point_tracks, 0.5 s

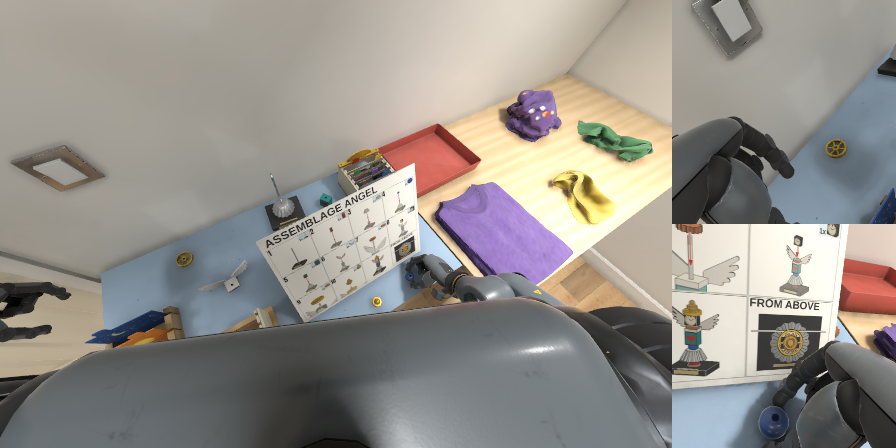R 232 157 675, -36 49 79, 4 -84 54, 19, tips 16 22 124, 26 70 125, 6 44 75, -13 40 67. L -558 170 434, 16 45 88, 13 87 -47, 28, tips 17 -16 124, 26 -76 125, 6 -44 74, -13 -40 67. Base. Head -7 61. Camera 683, 0 -48 -88
0: (441.4, 260.8, 0.580)
1: (413.0, 281.3, 0.665)
2: (411.1, 268.9, 0.686)
3: (0.016, 0.022, 0.124)
4: (0.026, 0.070, 0.125)
5: (0.006, 0.044, 0.075)
6: (-0.013, 0.040, 0.067)
10: (-57.5, 301.9, 0.329)
11: (41.3, 324.2, 0.423)
12: (53.1, 298.3, 0.446)
13: (0.017, -0.016, 0.124)
14: (0.026, -0.076, 0.125)
15: (0.006, -0.044, 0.074)
16: (-0.013, -0.040, 0.067)
base: (0.000, 0.000, 0.000)
head: (-0.118, 1.068)

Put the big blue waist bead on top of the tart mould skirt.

0: (441.4, 260.8, 0.580)
1: (412.5, 278.2, 0.670)
2: (411.5, 271.8, 0.681)
3: (0.017, 0.026, 0.123)
4: (0.025, 0.063, 0.124)
5: (0.006, 0.044, 0.076)
6: (-0.013, 0.040, 0.066)
10: (-57.4, 301.9, 0.329)
11: (41.4, 324.1, 0.423)
12: (53.1, 298.3, 0.446)
15: (0.006, -0.044, 0.075)
16: (-0.013, -0.040, 0.066)
